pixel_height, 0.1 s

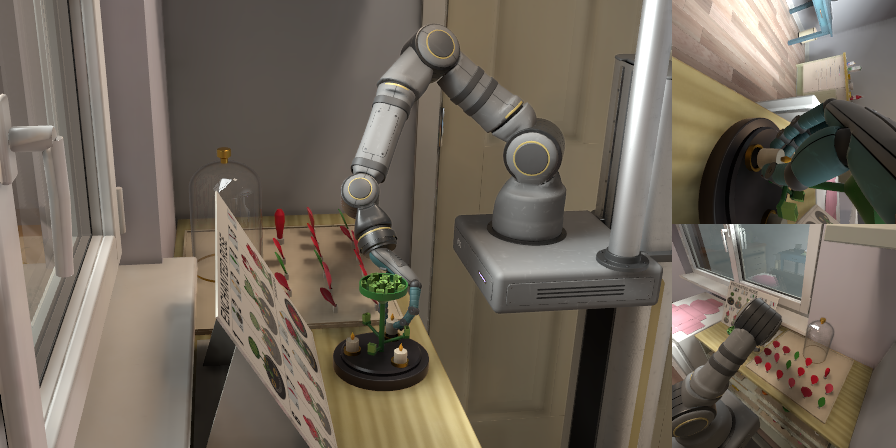R 100 655 1227, -22 89 -41, 84 -4 -54, 14, tips 13 25 105, 18 52 106, 4 52 105. Base. Camera 711, 0 37 93, 100 -1 0

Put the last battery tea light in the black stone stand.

R392321054499500499486t501509498i499493498m500498499 B500500500
